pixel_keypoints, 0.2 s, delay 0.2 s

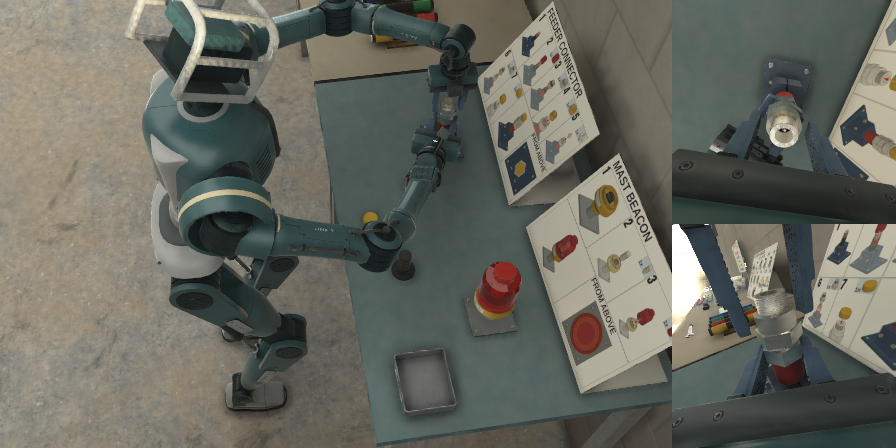R 271 -261 1911, 31 -75 59, 95 24 -19, 38. L 272 -290 1872, 1 54 84, 100 -8 5, 53. Base. Camera 1564, -1 -54 -84

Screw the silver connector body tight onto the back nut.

R596392500598339499615345501 L616269500620310507600334493 B500500500
